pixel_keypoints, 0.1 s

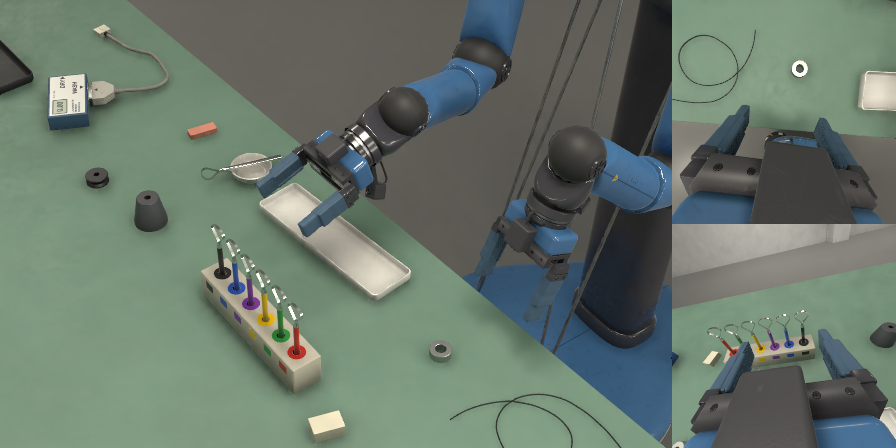R -70 -26 1583, -76 62 -21, -60 -54 58, 94. L 243 92 1553, -32 82 47, -56 -57 61, 94. Camera 1227, 0 -73 -68

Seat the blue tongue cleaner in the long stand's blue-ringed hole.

done
